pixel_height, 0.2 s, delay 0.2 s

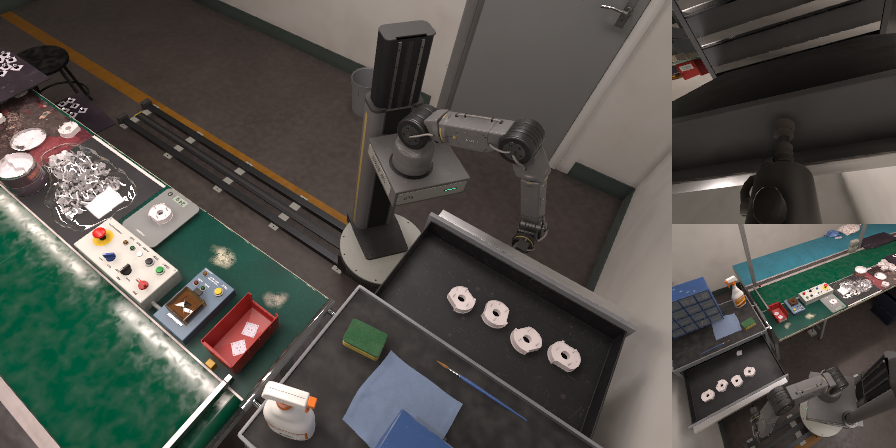R 574 1081 644, -60 0 -80, 80 0 -60, 40. Base. Camera 1192, 3 80 59, 100 -4 0

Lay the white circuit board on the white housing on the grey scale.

R515255126505498494500 B500500500
